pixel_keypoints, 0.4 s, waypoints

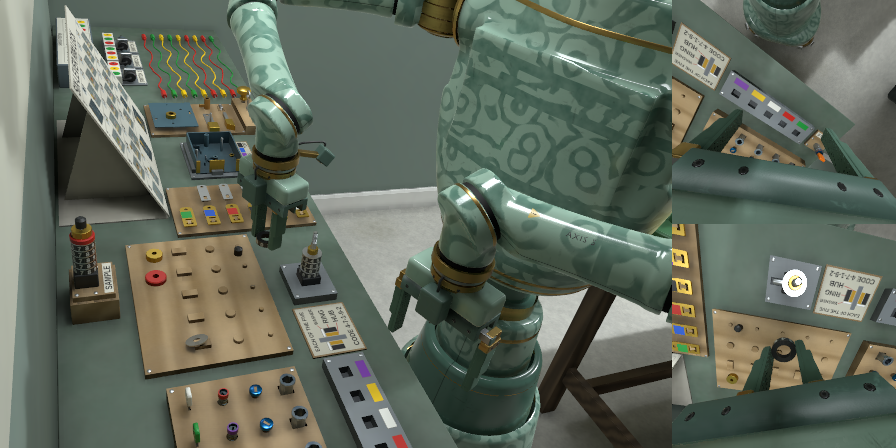R -110 17 979, -16 81 56, 68 50 -53, 32. L 120 157 772, -15 81 56, 68 50 -53, 110. Base. Camera 688, 15 -81 -56

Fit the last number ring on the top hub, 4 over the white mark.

R489393516475486509481496524 L619576500 B500500500
